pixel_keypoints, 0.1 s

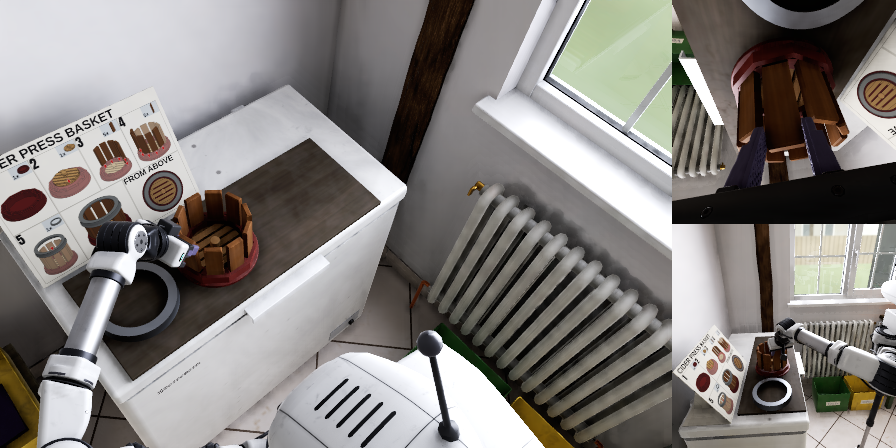R -316 43 1152, 19 6 98, -87 -46 20, 37. Base. Camera 1167, 11 -57 -82

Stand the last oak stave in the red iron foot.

R320528506358538506341522504 B500500500
